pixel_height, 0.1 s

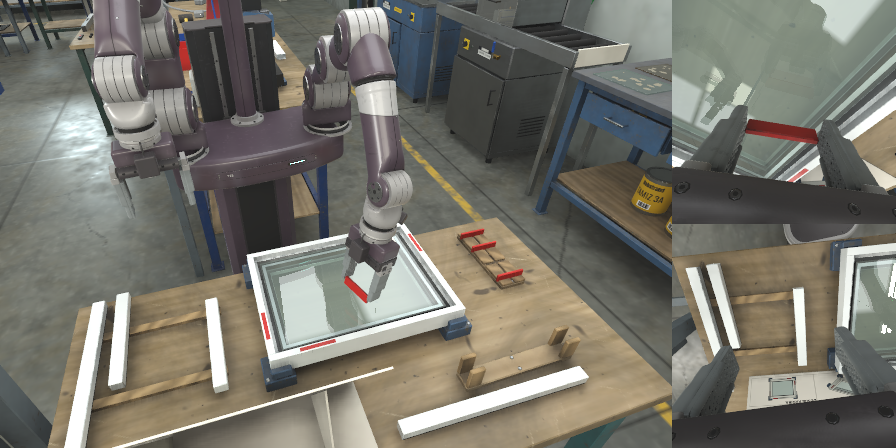R -324 431 626, 0 100 0, 92 0 39, 94. L 43 623 607, -20 98 -7, 63 8 -77, 69. Base. Camera 741, -1 61 79, 100 1 0

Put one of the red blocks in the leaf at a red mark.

R160202310500500500500 L332292118493523502490 B500500500
